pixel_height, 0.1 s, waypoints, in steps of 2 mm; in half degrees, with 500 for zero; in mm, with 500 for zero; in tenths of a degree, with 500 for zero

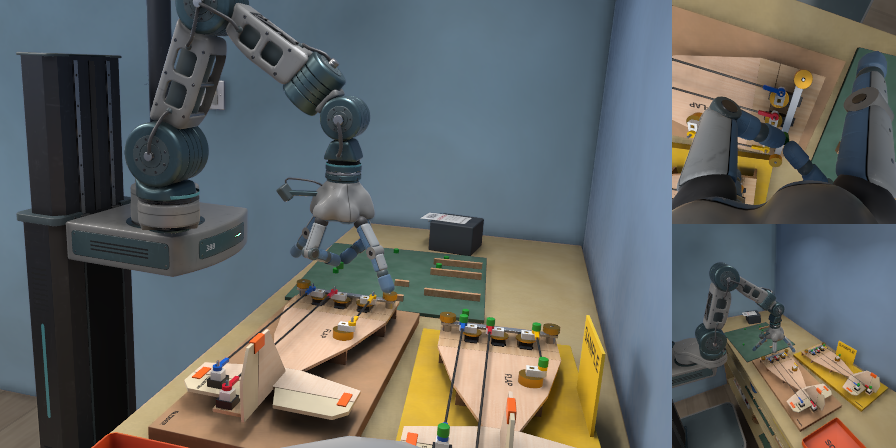R 20 348 1086, 0 100 1, 73 -1 68, 4, tips 0 -12 127, 116 0 145, 0 12 128, -111 0 149. Base. Camera 1254, 1 24 97, 100 -4 0

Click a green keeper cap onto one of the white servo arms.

R335274451499501501496t500501499i500500499m500498497r501500500 B500500500
